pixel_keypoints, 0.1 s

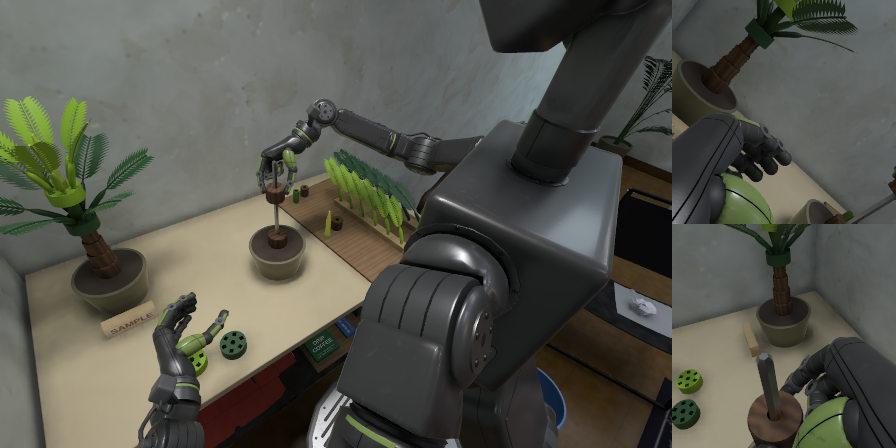R -149 -86 793, -6 100 2, -100 -6 -5, 24, tips 15 19 124, 16 73 125, 6 45 63, -10 42 56, -22 42 51. L -244 158 605, 38 -52 76, 92 33 -22, 58, tips 15 -11 124, 21 -83 126, 4 -83 125, -13 -84 122, -28 -85 109. Base. Camera 745, 9 -75 -66

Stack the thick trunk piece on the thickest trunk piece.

R441391527445463526434462527t501514497i502485497m500500500r500500500l500500500 L318705500388637499352611501t500500500i500500500m500500500r500500500 B500500500
